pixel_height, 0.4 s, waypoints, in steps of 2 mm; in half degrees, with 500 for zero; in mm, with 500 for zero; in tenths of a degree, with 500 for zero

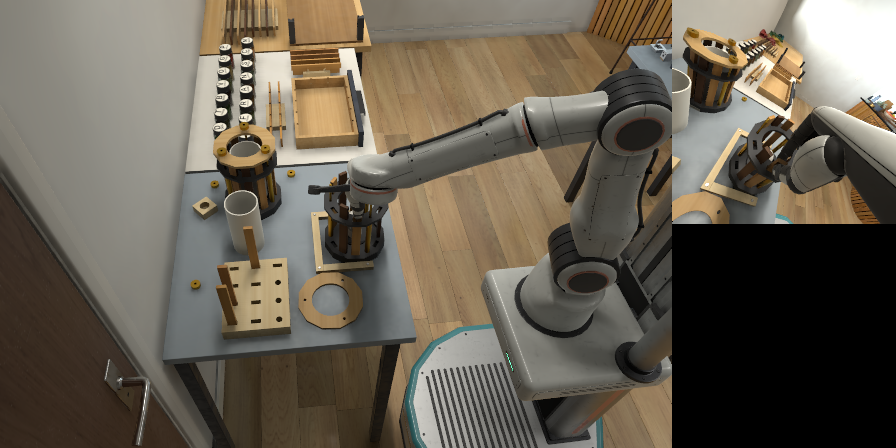R 55 921 808, 0 100 6, 4 -6 100, 0, tips 22 54 176, 23 79 178, 9 64 89, -15 61 79, -31 59 72. Base. Camera 1950, 0 77 64, 100 0 0

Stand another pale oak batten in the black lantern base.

R357208513t502512496i501491497m500500500r500500500l501499501 B500500500
